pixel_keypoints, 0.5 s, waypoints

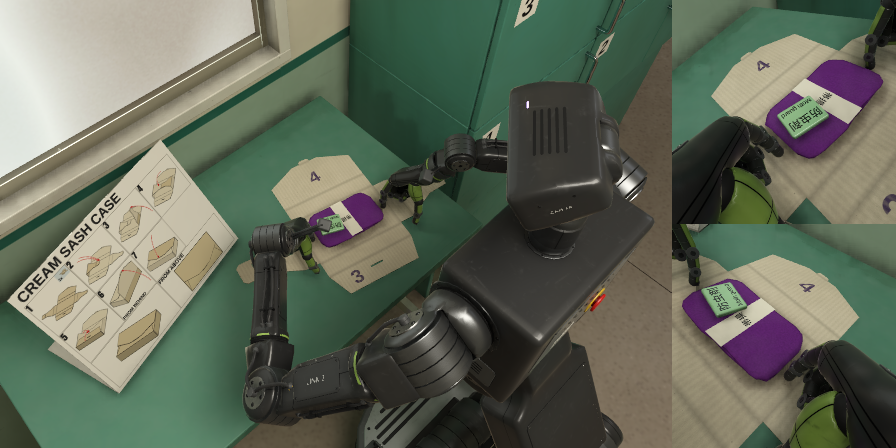R 149 -31 1473, -11 81 58, -80 -42 44, 51, tips 15 2 125, 15 91 126, 6 44 74, -10 40 66, -21 39 59. L -51 64 1401, 36 58 73, 13 75 -65, 51, tips 15 -2 124, 15 -92 125, 7 -43 74, -10 -41 66, -22 -39 59. Base. Camera 2028, 0 -56 -83

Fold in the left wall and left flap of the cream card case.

R571415501577490500549470502t499500500i499501500m500500500r500500500l500500500 L454498507478564505475524508t500500500i500500500m500500500r500500500l500500500 B500500500
